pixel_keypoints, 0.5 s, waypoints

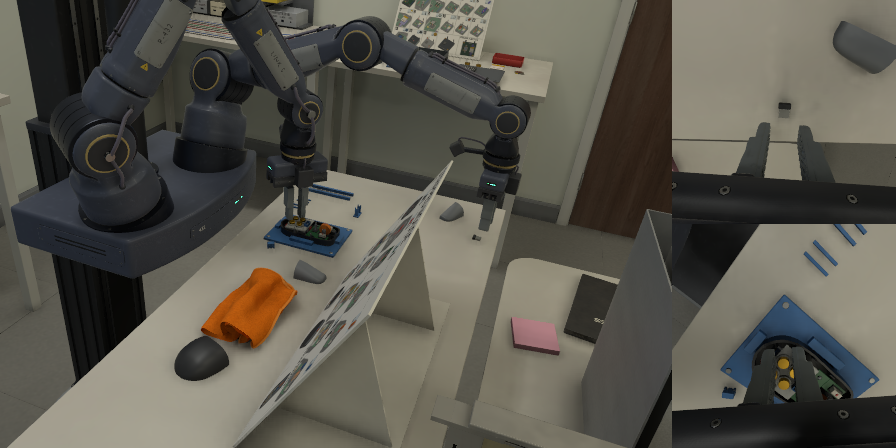R -83 -24 1197, -7 87 49, 90 -16 41, 16. L 309 -6 1206, -7 87 49, 41 -42 81, 26. Base. Camera 1413, 7 -87 -49

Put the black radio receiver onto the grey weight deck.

R462378477450465474470459481 L657430511647501510643515510 B500500500
